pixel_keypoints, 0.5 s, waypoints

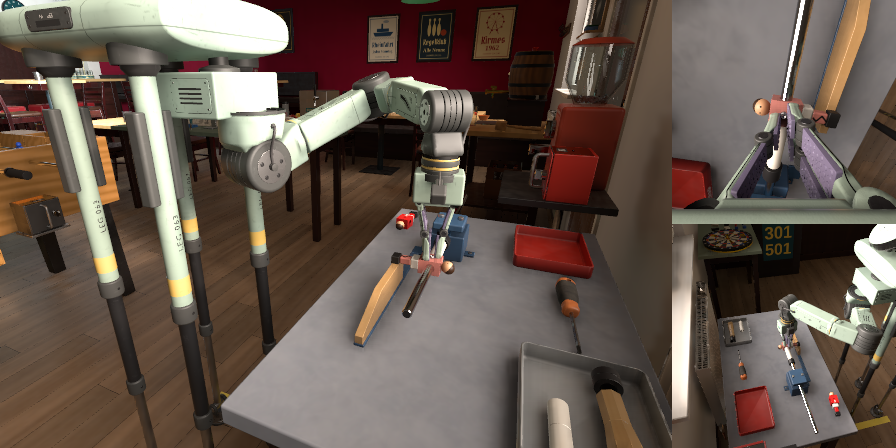R 181 45 707, 1 93 36, -97 -8 24, 7. Base. Camera 1177, -1 -93 -36

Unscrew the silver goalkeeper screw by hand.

R596443496593532513589538480 B500500500
